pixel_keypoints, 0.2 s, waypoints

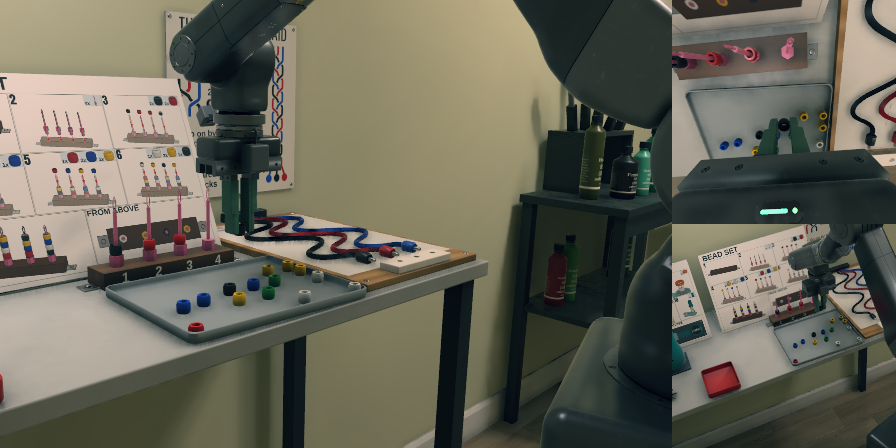R -134 0 916, -3 98 21, 70 -13 70, 16. Camera 272, 3 -98 -20

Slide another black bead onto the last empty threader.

R391329521383459523401455519
